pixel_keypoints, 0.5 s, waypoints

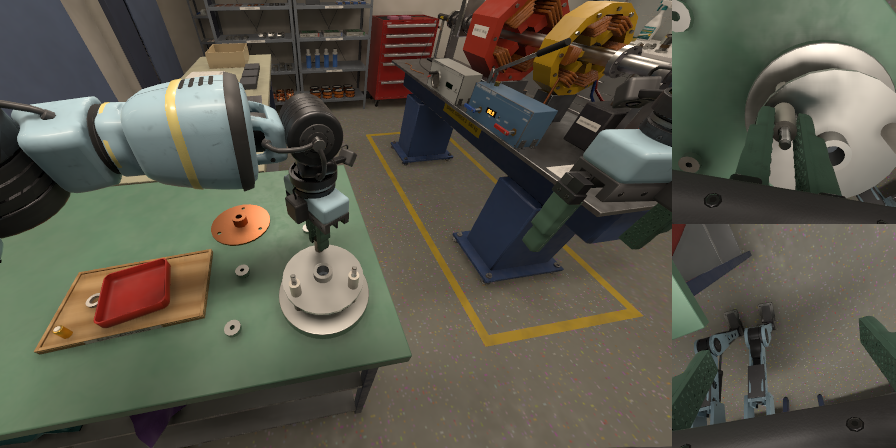R 292 16 293, 0 71 70, 100 -2 2, 110. L -32 29 464, 1 71 70, 62 55 -56, 16. Base. Camera 449, 0 -71 -70

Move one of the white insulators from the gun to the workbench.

R846374498 L464377407475479433468470416 B500500500
